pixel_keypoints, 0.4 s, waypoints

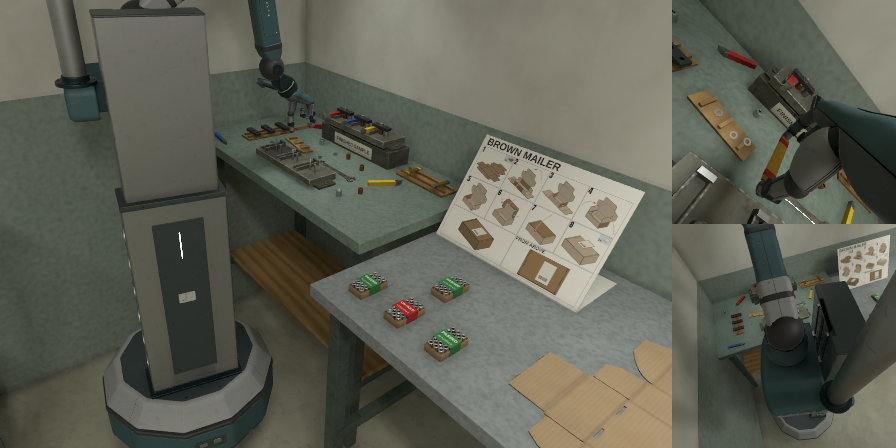R -111 -325 1729, 1 89 46, 78 -29 55, 44, tips 15 7 125, 16 87 125, 6 45 63. Base. Camera 1536, 4 -87 -50

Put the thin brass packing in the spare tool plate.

R464299500460355502472351497t502510500i500491500m500500500 B519500498
